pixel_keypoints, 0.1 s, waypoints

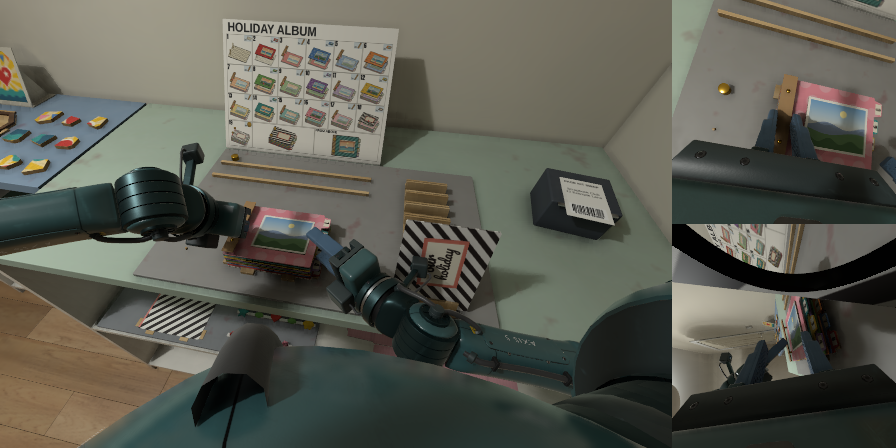R -25 37 478, -61 -45 65, 24 68 70, 47. L -180 1 531, 11 12 99, 98 14 -12, 20. Base. Head -14 49. Camera 471, 0 -66 -75

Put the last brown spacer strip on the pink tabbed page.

R534599501478513500489551500 L363488510406504510396501506 B500500500 E501499
